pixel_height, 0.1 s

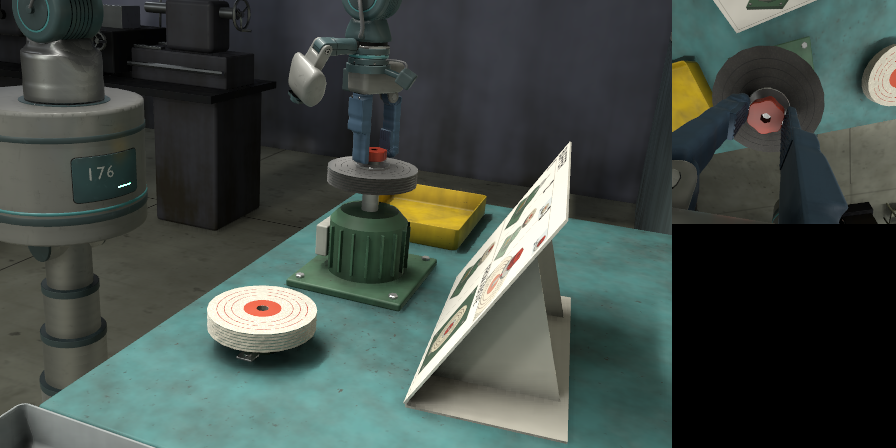R 59 270 1122, 1 100 -1, -80 0 -60, 43. Camera 489, 2 33 94, 100 -5 0

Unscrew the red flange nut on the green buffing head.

R362153219500500500512
